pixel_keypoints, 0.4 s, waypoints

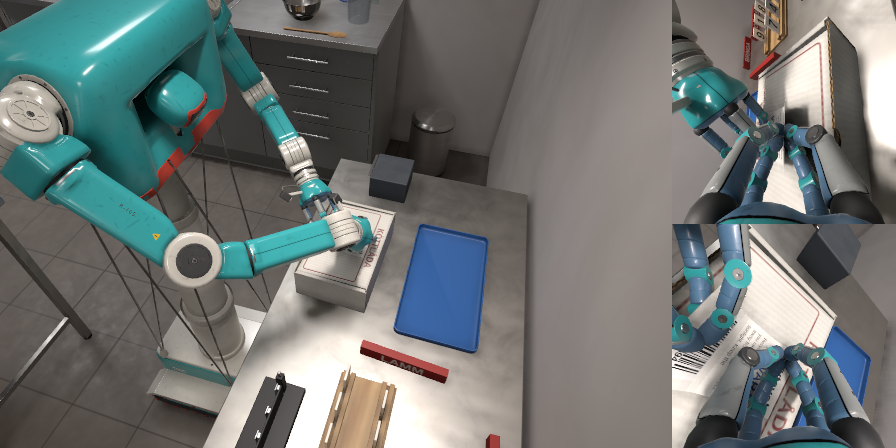R 64 26 1089, 26 6 96, 91 31 -27, 6, tips 0 -10 123, 9 0 123, 0 10 123, -8 0 123. L -15 12 1088, 42 89 -16, -90 43 1, 1, tips 0 6 123, 6 0 124, 0 -8 123, -6 0 124. Base. Camera 915, 0 -68 -73

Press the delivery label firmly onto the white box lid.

R513515505521515504528519505t500500500i500500500m500499500r494500502 L473442500488509500499502500t500504500i505500500m500495500r495500500 B500500500
